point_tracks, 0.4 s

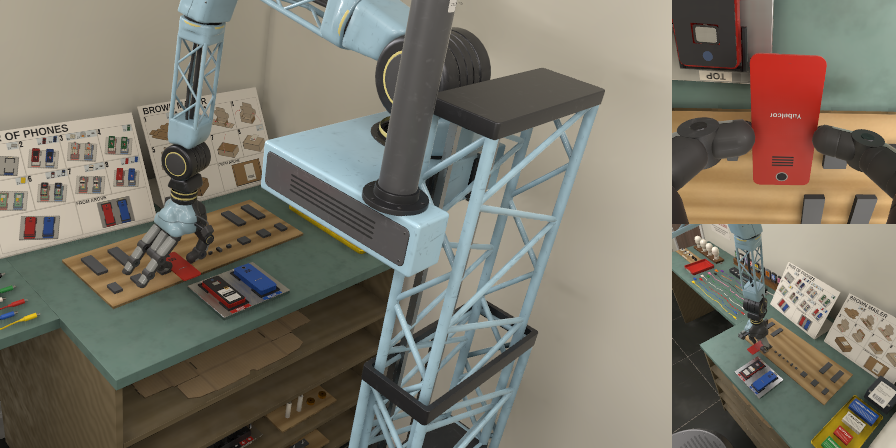R -373 96 1692, -16 87 47, -70 24 -67, 41, tips 0 -33 158, 30 118 162, 0 31 160, -30 118 162. Camera 1022, 13 -86 -49
0: (181.2, 219.6, 1.635)
1: (189.1, 259.9, 1.712)
2: (167.2, 267.0, 1.671)
3: (0.000, -0.033, 0.158)
4: (0.030, 0.118, 0.162)
5: (0.000, 0.031, 0.160)
6: (-0.030, 0.118, 0.162)

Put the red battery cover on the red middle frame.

0: (220.2, 233.5, 1.634)
1: (225.9, 273.7, 1.709)
2: (206.1, 280.5, 1.671)
3: (0.000, -0.032, 0.158)
4: (0.030, 0.119, 0.162)
5: (0.000, 0.029, 0.160)
6: (-0.030, 0.119, 0.162)
